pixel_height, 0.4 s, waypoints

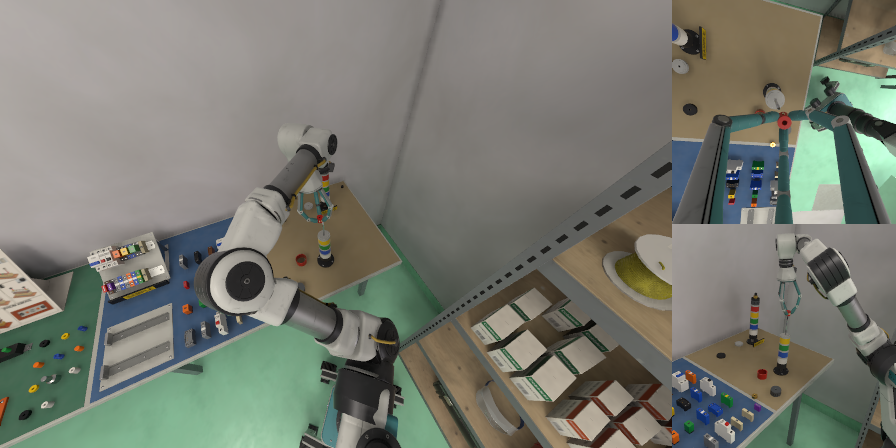R -56 612 485, 14 99 -7, 7 -8 -99, 16, tips 0 -14 199, 13 7 199, -13 7 199. Base. Head -74 53. Camera 948, 0 80 60, 100 0 0

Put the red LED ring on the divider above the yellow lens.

R321216326502500505485t500509497i486492494m513493495 B500500500
